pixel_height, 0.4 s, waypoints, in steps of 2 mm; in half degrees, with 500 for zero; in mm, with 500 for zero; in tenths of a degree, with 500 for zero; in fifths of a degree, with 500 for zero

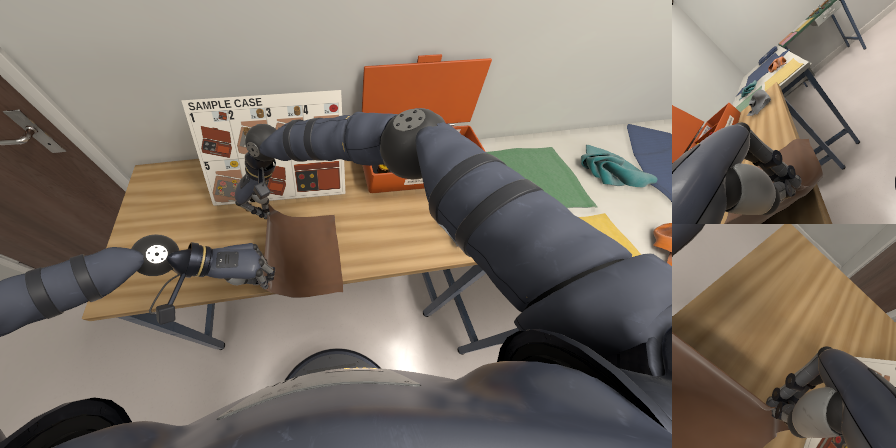R -190 582 401, 27 96 3, -95 27 -14, 0, tips 15 45 124, 25 48 125, 6 51 126, -10 43 56, -22 42 50. L -163 580 206, 27 96 4, -95 28 -13, 0, tips 13 -43 124, 24 -46 124, 6 -50 127, -10 -43 56, -22 -42 51. Base. Head -8 58. Camera 1526, 0 85 53, 100 0 0

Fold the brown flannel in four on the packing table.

R255213468501500500501t506539475i491481490m498478485r500499501l501500501 L252285469499501502500t508460474i492519489m497523485r500500500l500500500 B499500500
